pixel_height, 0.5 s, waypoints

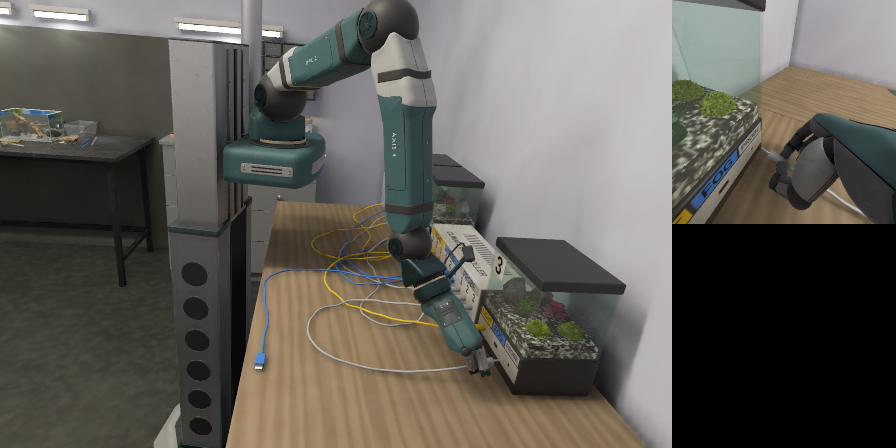R 277 463 599, 52 85 6, 6 4 -100, 0, tips 18 35 106, 19 55 109, 7 45 62. Base. Camera 491, 3 35 94, 100 -8 0

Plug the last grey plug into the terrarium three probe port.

R480369024506500504500t501512493i503489493m500500500 B500500500
